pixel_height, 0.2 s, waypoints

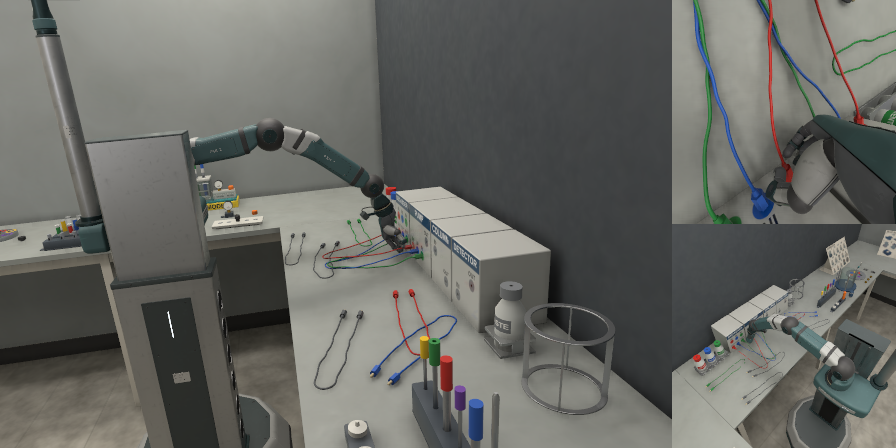R 182 551 1420, 57 65 -50, -11 66 74, 8, tips 18 30 106, 18 64 108, 7 43 71. Base. Camera 588, -2 30 95, 100 8 0

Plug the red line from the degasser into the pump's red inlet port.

R404249037500500500494t500505500i500495500m500501503
